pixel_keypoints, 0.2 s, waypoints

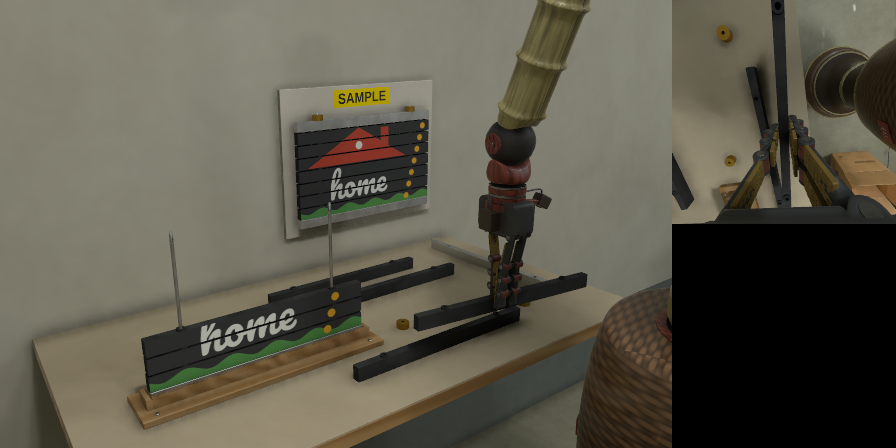R 300 127 1084, 2 96 28, 45 25 -86, 14. Base. Camera 538, -2 -96 -29

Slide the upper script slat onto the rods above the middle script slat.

R658494493652586488658592499 B500501500
